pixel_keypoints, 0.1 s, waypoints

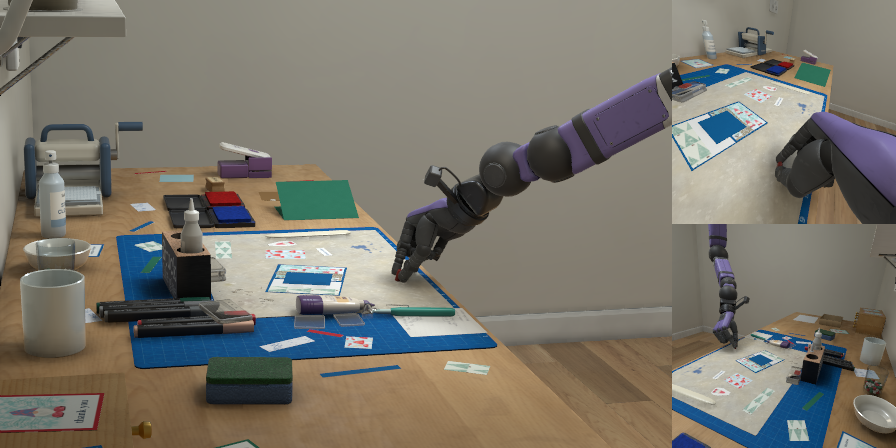R 96 69 1674, -47 88 9, -28 -24 93, 0, tips 10 39 121, 18 54 121, 6 35 82, -8 29 73, -16 31 64. Camera 1240, 2 -97 -25

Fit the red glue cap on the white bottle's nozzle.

R601462500566571499560564501t514542473i508461474m500499497r500500498l501499498
